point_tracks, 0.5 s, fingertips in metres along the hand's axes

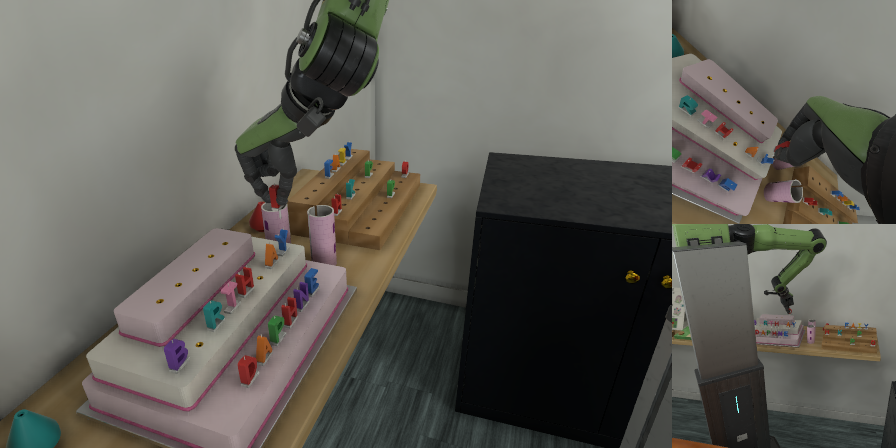R -85 -40 669, 8 77 64, -93 -17 32, 0, tips 15 37 125, 16 57 126, 7 45 64, -10 43 57. Base. Camera 478, -4 -88 -48
0: (257.9, 115.1, 0.593)
1: (279.8, 195.3, 0.666)
2: (266.9, 193.1, 0.672)
3 thumb: (0.015, 0.037, 0.125)
4 index: (0.016, 0.057, 0.126)
5 middle: (0.007, 0.045, 0.064)
6 ring: (-0.010, 0.043, 0.057)
base: (0.000, 0.000, 0.000)

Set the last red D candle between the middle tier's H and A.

0: (259.7, 113.4, 0.591)
1: (281.1, 195.3, 0.662)
2: (268.0, 192.8, 0.669)
3 thumb: (0.016, 0.045, 0.123)
4 index: (0.017, 0.050, 0.123)
